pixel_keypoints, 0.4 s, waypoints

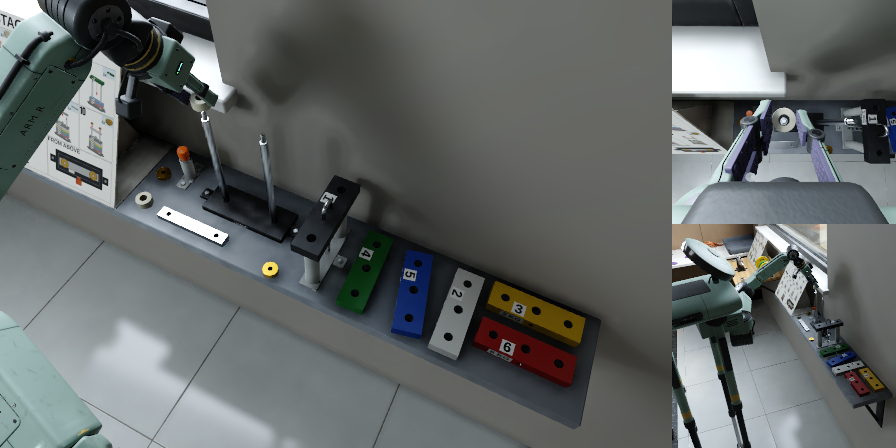R -213 -202 759, 20 11 97, 90 38 -23, 31. Base. Camera 806, 2 -56 -83

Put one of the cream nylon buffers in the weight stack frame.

R345377682369398654388410658 B500500500
